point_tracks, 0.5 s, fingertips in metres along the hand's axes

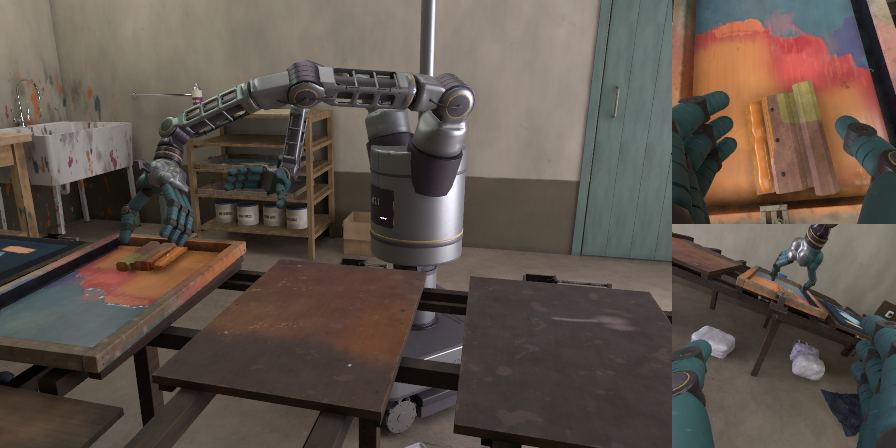R -328 -132 2155, -32 34 -89, -89 -44 15, 202, tips 0 -119 232, 37 116 235, 0 116 235, -37 116 235. L -550 30 1558, -11 93 -36, -93 3 36, 145, tips 0 88 232, 37 -85 235, 0 -86 235, -37 -85 235. Camera 548, -1 -96 -28
0: (267.3, 182.7, 2.262)
1: (278.2, 202.5, 2.138)
2: (231.3, 179.1, 2.172)
3 thumb: (0.000, -0.119, 0.232)
4 index: (0.037, 0.116, 0.235)
5 middle: (0.000, 0.116, 0.235)
6 ring: (-0.037, 0.116, 0.235)
10: (157.5, 196.0, 1.601)
11: (126.0, 233.7, 1.588)
12: (171.1, 232.5, 1.528)
13 thumb: (0.000, 0.088, 0.232)
14 index: (0.037, -0.085, 0.235)
15 middle: (0.000, -0.086, 0.235)
16 ring: (-0.037, -0.085, 0.235)

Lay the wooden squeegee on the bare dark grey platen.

0: (267.3, 182.8, 2.262)
1: (278.2, 202.5, 2.138)
2: (231.3, 179.0, 2.172)
10: (158.9, 198.2, 1.606)
11: (127.8, 236.3, 1.593)
12: (174.1, 234.7, 1.536)
13 thumb: (0.000, 0.089, 0.232)
14 index: (0.037, -0.086, 0.235)
16 ring: (-0.037, -0.086, 0.235)
